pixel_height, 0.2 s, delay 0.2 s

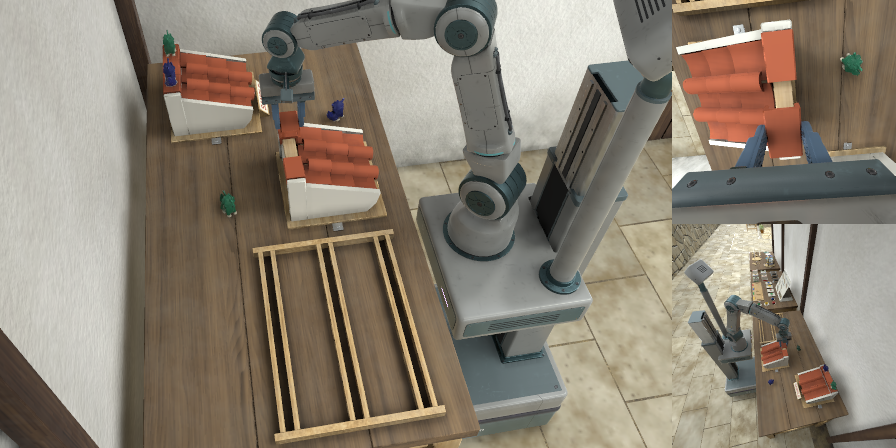R -98 968 1052, 0 100 0, -99 -1 -16, 41. Base. Camera 1169, 0 79 62, 100 -1 0

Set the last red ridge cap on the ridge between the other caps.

R289134182499499500489 B500500500
